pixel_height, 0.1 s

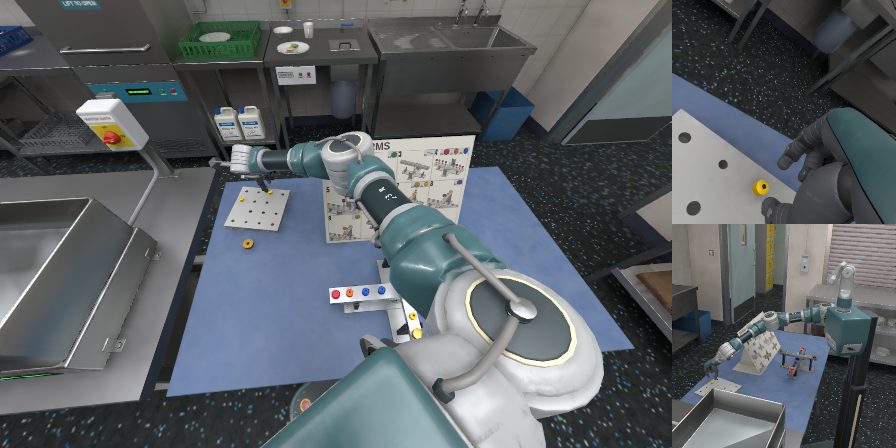R -250 584 589, 1 100 1, 5 -1 100, 17, tips 15 25 124, 15 70 126, 6 44 74, -10 40 66, -21 39 60. Base. Head -35 54. Camera 648, 0 82 58, 100 0 0

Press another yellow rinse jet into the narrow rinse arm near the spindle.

R267184063501499501499t500500500i501500500m500500500r500500499l499501499 B500500500
